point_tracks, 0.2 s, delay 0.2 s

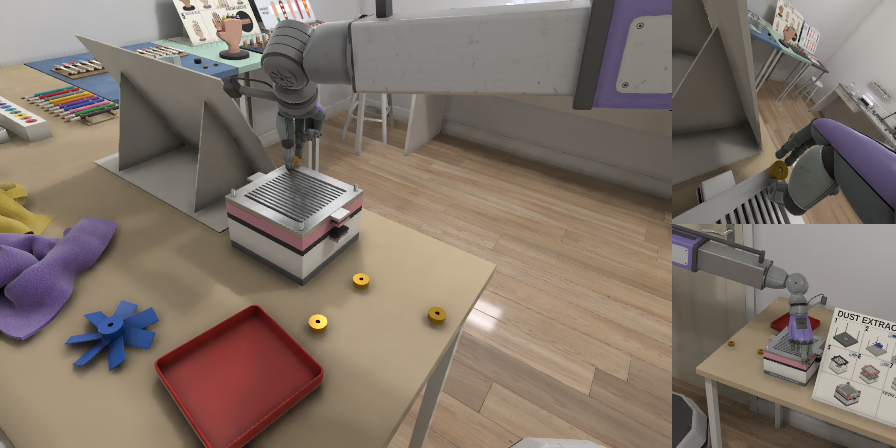R -80 -120 744, -5 82 57, 3 -57 82, 29, tips 16 25 122, 24 69 123, 5 69 123, -8 28 70, -17 30 60. Base. Camera 1216, 5 -81 -58
0: (290.3, 89.3, 0.675)
1: (289.1, 162.3, 0.724)
2: (292.4, 150.3, 0.764)
3: (0.016, 0.025, 0.122)
4: (0.024, 0.069, 0.123)
5: (0.005, 0.069, 0.123)
6: (-0.008, 0.028, 0.070)
7: (-0.017, 0.030, 0.060)
base: (0.000, 0.000, 0.000)

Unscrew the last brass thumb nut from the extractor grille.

0: (288.6, 89.4, 0.674)
1: (286.6, 162.4, 0.724)
2: (293.8, 150.0, 0.765)
3: (0.016, 0.024, 0.122)
4: (0.024, 0.070, 0.123)
5: (0.005, 0.070, 0.123)
6: (-0.009, 0.030, 0.077)
7: (-0.017, 0.033, 0.069)
